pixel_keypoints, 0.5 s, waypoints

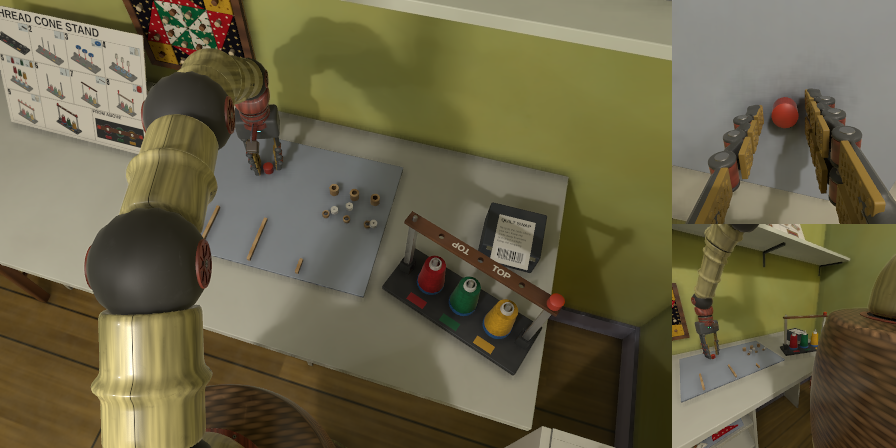R -164 -147 1312, 4 49 87, -100 4 2, 38. Base. Camera 1931, -4 -49 -87

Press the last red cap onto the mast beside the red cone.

R423362504443409504419410504 B500500500
